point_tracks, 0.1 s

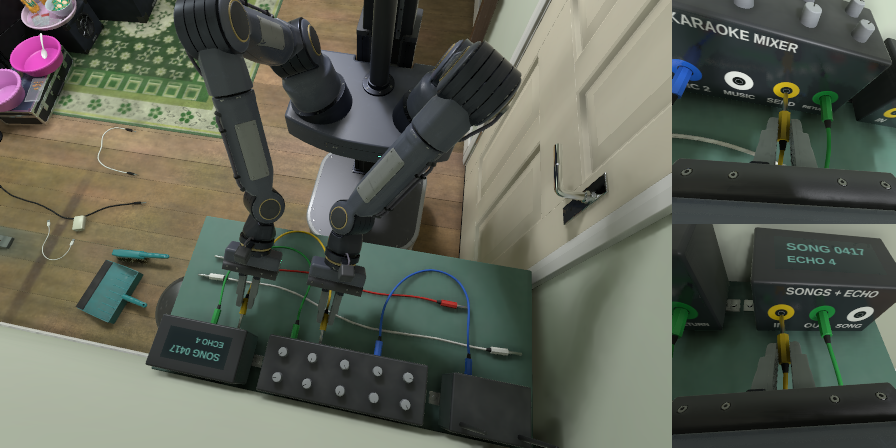R -194 164 808, -23 92 30, -97 -23 -5, 13. L -21 194 788, -23 93 28, -97 -23 -5, 13. Base. Camera 859, -4 -40 -92
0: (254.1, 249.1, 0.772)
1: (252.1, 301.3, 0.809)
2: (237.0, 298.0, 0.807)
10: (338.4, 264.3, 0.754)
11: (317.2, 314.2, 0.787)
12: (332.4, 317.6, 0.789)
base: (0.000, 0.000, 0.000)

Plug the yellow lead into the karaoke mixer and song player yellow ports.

0: (251.4, 258.2, 0.763)
1: (246.6, 310.0, 0.800)
2: (237.3, 307.9, 0.799)
10: (336.3, 273.7, 0.746)
11: (317.9, 324.3, 0.780)
12: (327.3, 326.4, 0.781)
